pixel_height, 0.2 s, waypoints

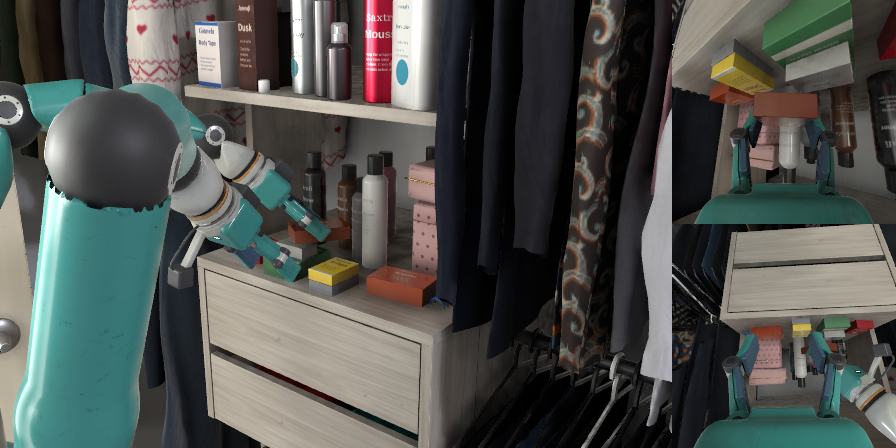R -92 345 896, 43 74 51, -77 -1 64, 66. L -36 363 1123, 70 69 19, -26 0 97, 55. Camera 453, 0 31 95, 100 1 0

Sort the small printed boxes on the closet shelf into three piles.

R269263107 L293218090500483500496
